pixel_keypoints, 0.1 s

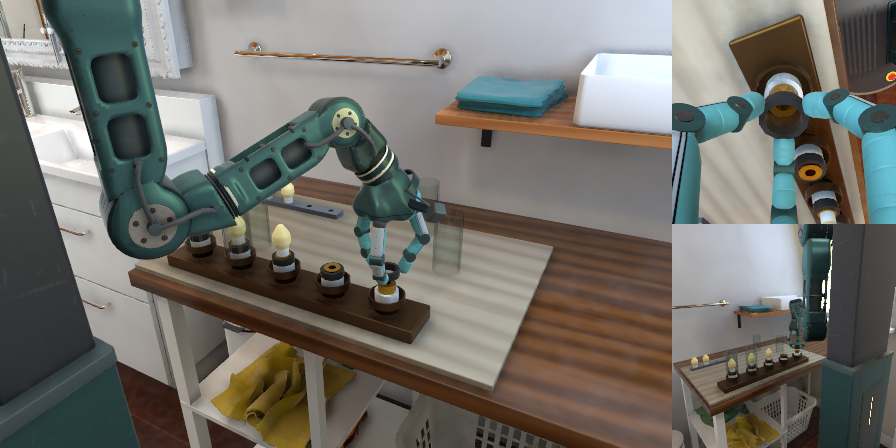R 78 65 796, 4 90 44, -98 12 -14, 33, tips 0 -25 152, 22 12 152, -21 12 152. Base. Camera 528, -4 -90 -44

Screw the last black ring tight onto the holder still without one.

R549462504561566503538571506t500513495i483491492m517491492 B500500500
